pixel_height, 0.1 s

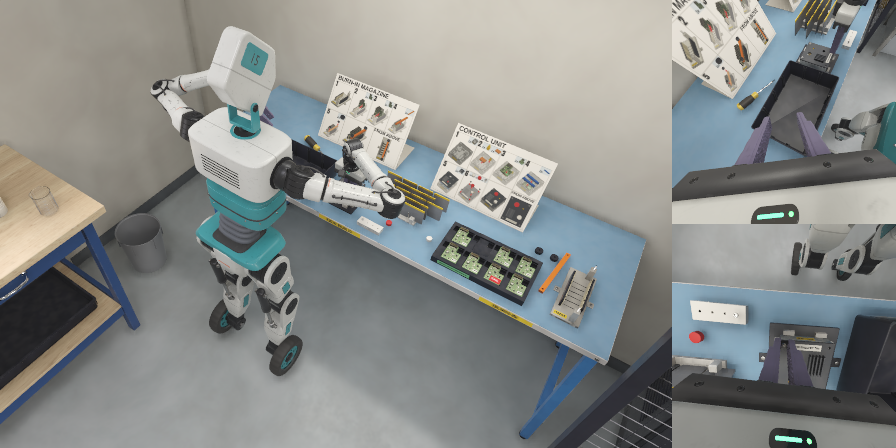R 110 1447 1457, 0 100 0, -79 0 61, 13. L -223 1254 1695, 58 82 0, 0 0 -100, 48. Base. Camera 1505, 3 74 67, 100 -4 0

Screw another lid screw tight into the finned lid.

R349196058500446500500 L269120251 B500500500
